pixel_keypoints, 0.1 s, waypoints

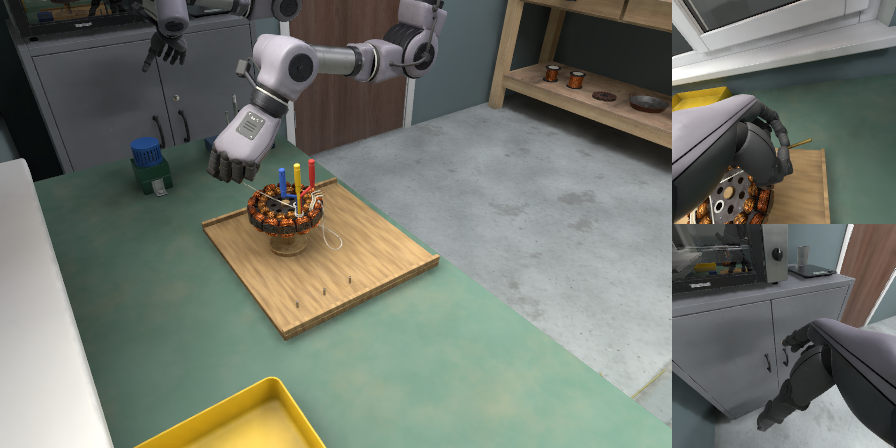R -509 -456 1341, -57 63 53, 11 -58 81, 96, tips 15 -12 123, 26 105 124, 5 106 125, -16 106 122, -40 102 103. L -186 -81 836, -25 66 71, 49 -55 68, 0, tips 15 -38 108, 21 -50 110, 5 -44 67, -12 -42 59, -27 -39 54. Base. Camera 556, 0 -81 -58

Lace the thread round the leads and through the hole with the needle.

R336202500310266500327248500i500500500m500500500r500500500 L402348500398426500391434500t501497498i500504498m500500500r500500499l500500500 B500500500
